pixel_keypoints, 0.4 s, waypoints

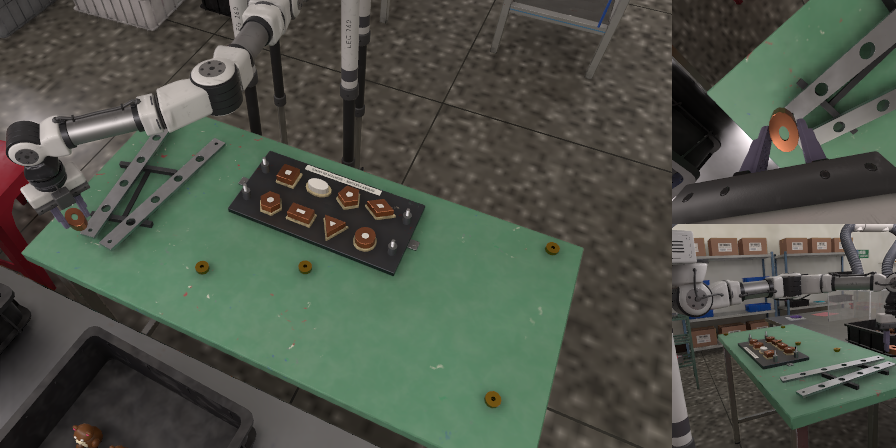R -567 -16 1166, 0 59 81, 74 -54 40, 36. Base. Camera 1023, 0 -58 -81

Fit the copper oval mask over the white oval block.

R292404506306464512313455501 B500500500
